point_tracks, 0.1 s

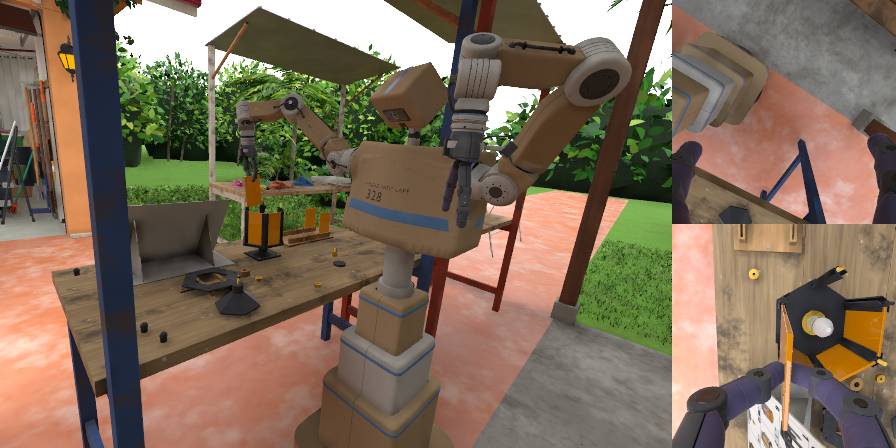R -372 -200 1409, 2 95 30, 71 19 -68, 0, tips 0 -5 145, 0 8 146. L 225 -24 614, -9 97 24, -16 22 -96, 126, tips 0 75 146, 0 -74 147. Base. Camera 515, 9 -97 -24
0: (248.0, 150.0, 1.373)
1: (249.7, 177.5, 1.416)
2: (252.1, 178.0, 1.403)
3: (0.000, -0.005, 0.145)
4: (0.000, 0.008, 0.146)
10: (463.5, 146.7, 0.585)
11: (460.5, 218.5, 0.543)
12: (445.3, 204.2, 0.684)
13: (0.000, 0.075, 0.146)
14: (0.000, -0.074, 0.147)
base: (0.000, 0.000, 0.000)

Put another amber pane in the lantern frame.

0: (250.0, 150.6, 1.381)
1: (250.4, 178.1, 1.419)
2: (252.9, 178.6, 1.406)
3: (0.000, 0.018, 0.130)
4: (0.000, -0.027, 0.122)
10: (463.7, 146.6, 0.586)
11: (460.6, 218.3, 0.544)
12: (445.4, 204.1, 0.684)
